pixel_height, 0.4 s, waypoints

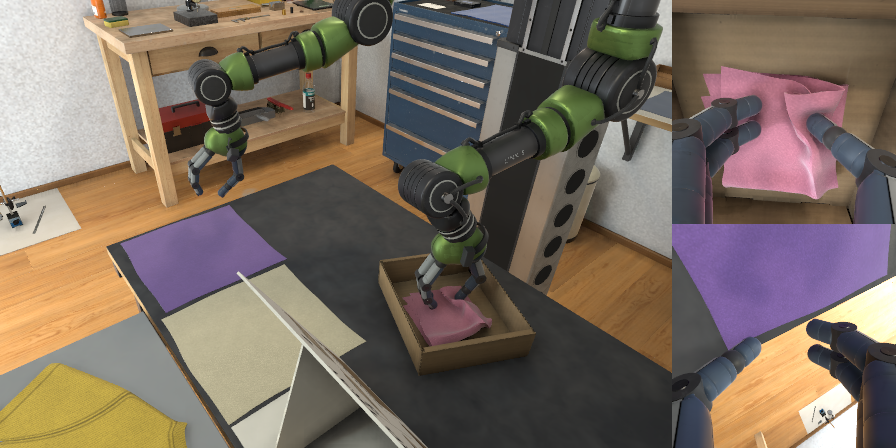R -270 548 909, -38 91 -19, -82 -42 -40, 37, tips 0 -27 146, 12 26 147, -12 27 147. L 202 592 621, -5 100 -1, 99 5 16, 36, tips 0 27 146, 12 -26 147, -12 -26 147. Base. Camera 617, 1 58 82, 100 -1 0

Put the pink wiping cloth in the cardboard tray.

R210187068500501500499t500500500i500499500m500499500 L445296021500500500509t500505500i500496500m500496500 B500500500
